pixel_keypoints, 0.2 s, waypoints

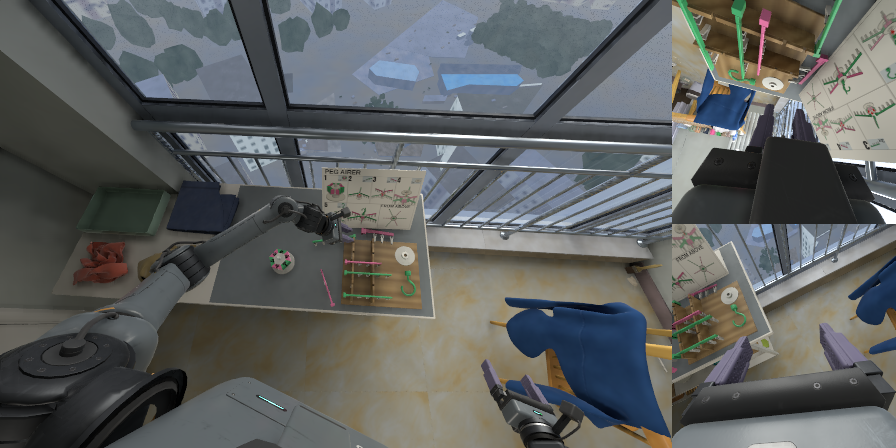R 451 397 592, 21 -31 93, 94 33 -11, 94. L 45 41 818, 61 27 74, -8 -91 40, 28. Base. Head 22 67. Camera 1007, 0 -39 -92

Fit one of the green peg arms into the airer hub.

R696800500 L490498563508503563509519564 B500500500
